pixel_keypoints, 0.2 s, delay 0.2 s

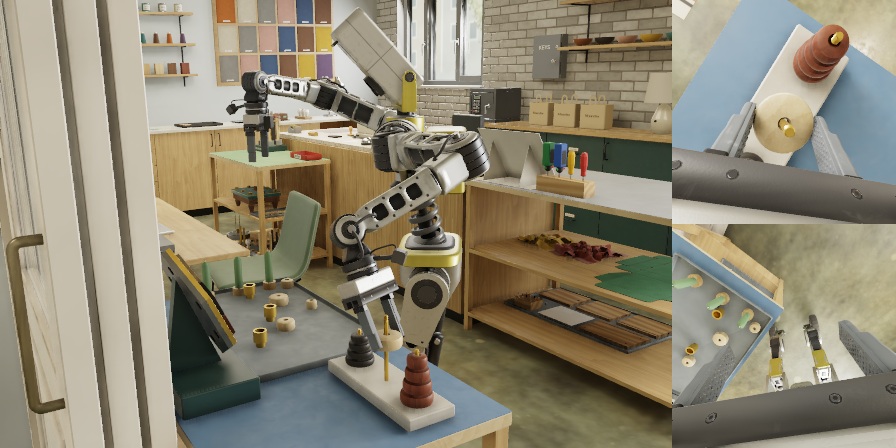R -224 -199 1896, 3 97 23, 19 -23 95, 110. L 94 209 1211, 35 94 -6, -65 19 -73, 58. Base. Camera 1417, -3 -97 -23

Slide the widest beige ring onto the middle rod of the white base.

R420334500 L527620511537720513560700509 B500500500
